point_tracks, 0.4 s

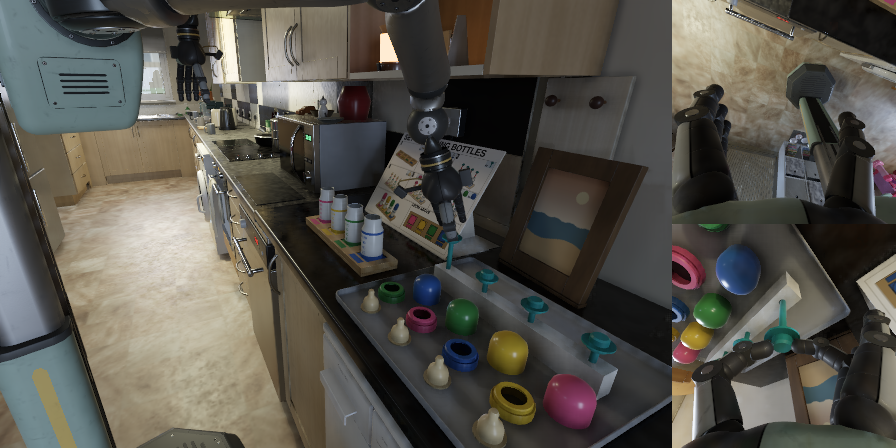R 243 25 728, 30 92 27, 27 -35 89, 18, tips 0 -20 129, 23 90 139, 0 15 130, -23 89 139. L -411 -376 1036, 0 93 37, 63 29 -72, 126, tips 0 76 145, 23 -74 147, 0 -74 147, -23 -74 147. Base. Camera 1331, 0 -93 -37
0: (439.5, 180.0, 0.696)
1: (452.5, 238.4, 0.711)
2: (452.0, 231.4, 0.745)
3: (0.000, -0.020, 0.129)
4: (0.023, 0.090, 0.139)
5: (0.000, 0.015, 0.130)
6: (-0.023, 0.089, 0.139)
10: (189.6, 50.5, 0.991)
11: (205.1, 96.5, 0.984)
12: (187.7, 95.0, 1.089)
13: (0.000, 0.076, 0.145)
14: (0.023, -0.074, 0.147)
15: (0.000, -0.074, 0.147)
16: (-0.023, -0.074, 0.147)
base: (0.000, 0.000, 0.000)

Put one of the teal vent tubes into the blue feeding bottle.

0: (418.3, 154.0, 0.706)
1: (431.6, 211.1, 0.728)
2: (431.9, 207.6, 0.748)
3: (0.000, -0.015, 0.126)
4: (0.023, 0.082, 0.143)
5: (0.000, 0.008, 0.127)
6: (-0.023, 0.080, 0.144)
10: (189.7, 50.5, 0.991)
11: (205.2, 96.4, 0.984)
12: (187.8, 95.0, 1.089)
